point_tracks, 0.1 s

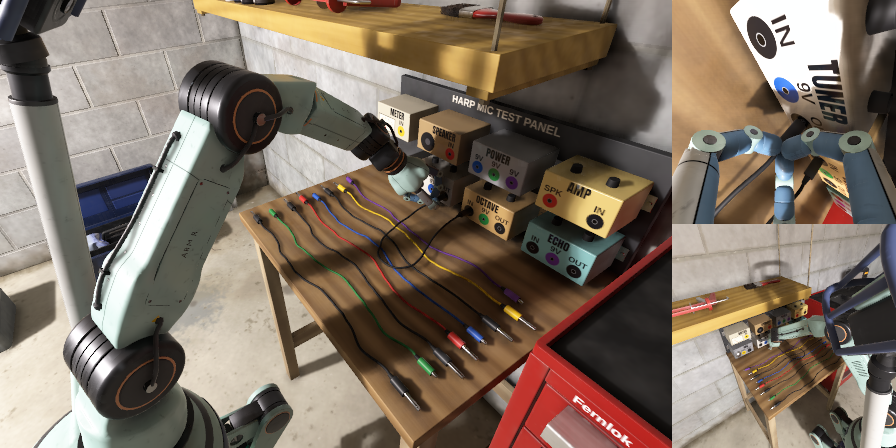R 241 -58 893, 71 49 51, 65 -17 -74, 3, tips 0 -11 131, 6 3 128, -9 6 133. Base. Camera 535, -6 -80 -60
0: (404.2, 171.4, 0.831)
1: (430.6, 200.2, 0.901)
2: (438.5, 198.2, 0.884)
3: (0.000, -0.011, 0.131)
4: (0.006, 0.003, 0.128)
5: (-0.009, 0.006, 0.133)
base: (0.000, 0.000, 0.000)

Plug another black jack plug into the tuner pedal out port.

0: (407.5, 170.4, 0.835)
1: (434.0, 198.9, 0.903)
2: (441.1, 197.1, 0.889)
3: (0.000, -0.005, 0.129)
4: (0.005, 0.002, 0.127)
5: (0.000, 0.000, 0.126)
